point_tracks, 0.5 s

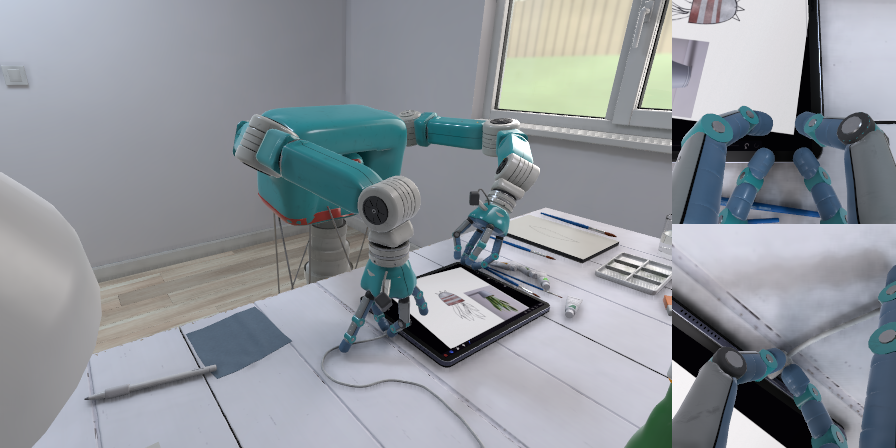R 84 168 643, 4 92 38, -55 -30 78, 2, tips 0 -8 122, 85 0 117, 0 7 121, -78 0 120. L 280 76 845, -51 86 -4, -86 -50 11, 26, tips 0 20 123, 20 0 123, 0 -19 123, -19 0 123. Camera 403, 0 -93 -36
0: (387.8, 261.0, 0.597)
1: (391.6, 330.2, 0.634)
2: (382.9, 323.5, 0.651)
3: (0.000, -0.008, 0.122)
4: (0.085, 0.000, 0.117)
5: (0.000, 0.007, 0.121)
6: (-0.078, 0.000, 0.120)
10: (494.2, 210.1, 0.850)
11: (456.8, 253.1, 0.848)
12: (476.2, 264.1, 0.842)
13: (0.000, 0.020, 0.123)
14: (0.020, 0.000, 0.123)
15: (0.000, -0.019, 0.123)
16: (-0.019, 0.000, 0.123)

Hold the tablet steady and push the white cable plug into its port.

0: (390.0, 260.6, 0.600)
1: (393.3, 329.2, 0.638)
2: (385.2, 323.0, 0.653)
3: (0.000, -0.004, 0.120)
4: (0.087, 0.000, 0.116)
5: (0.000, 0.003, 0.118)
6: (-0.078, 0.000, 0.121)
10: (494.0, 212.0, 0.851)
11: (455.1, 254.0, 0.850)
12: (477.3, 266.8, 0.844)
15: (0.000, -0.026, 0.126)
16: (-0.029, 0.000, 0.126)
